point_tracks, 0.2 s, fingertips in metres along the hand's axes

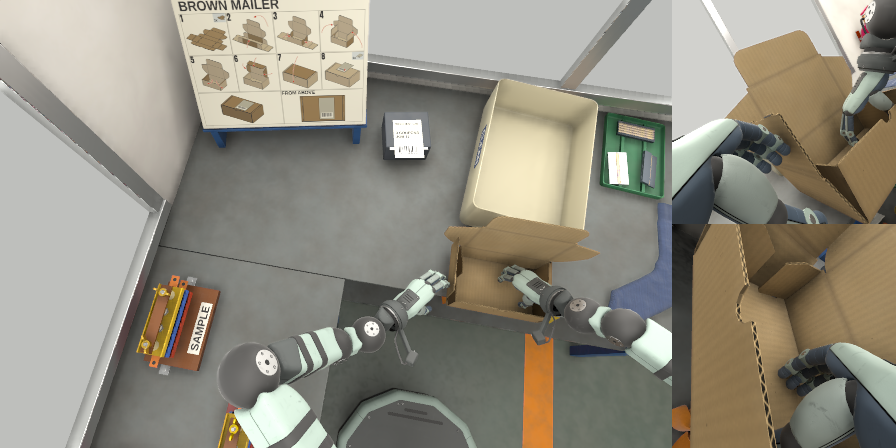R 434 166 991, 1 32 95, -51 -81 28, 59, tips 13 4 105, 18 76 105, 3 75 105, -10 77 102. L 226 162 907, 63 10 77, -46 85 26, 58, tips 12 -4 105, 18 -74 105, 3 -75 106, -11 -75 102. Base. Camera 1827, 0 -33 -94
0: (533.7, 281.4, 0.878)
1: (521.6, 304.3, 0.980)
2: (501.1, 276.7, 1.002)
3 thumb: (0.013, 0.004, 0.105)
4 index: (0.018, 0.076, 0.105)
5 middle: (0.003, 0.075, 0.105)
6 ring: (-0.010, 0.077, 0.102)
10: (409.6, 297.4, 0.814)
11: (426.4, 308.9, 0.917)
12: (444.5, 281.1, 0.897)
13 thumb: (0.012, -0.004, 0.105)
14 index: (0.018, -0.074, 0.105)
15 middle: (0.003, -0.075, 0.106)
16 ring: (-0.011, -0.075, 0.102)
base: (0.000, 0.000, 0.000)

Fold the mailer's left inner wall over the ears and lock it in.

0: (531.4, 282.6, 0.889)
1: (520.0, 305.8, 0.990)
2: (499.7, 278.7, 1.013)
3 thumb: (0.013, 0.007, 0.105)
4 index: (0.018, 0.075, 0.105)
5 middle: (0.003, 0.083, 0.106)
6 ring: (-0.010, 0.076, 0.102)
10: (418.7, 292.6, 0.813)
11: (431.0, 304.6, 0.919)
12: (453.8, 280.1, 0.895)
13 thumb: (0.013, -0.004, 0.105)
14 index: (0.018, -0.075, 0.105)
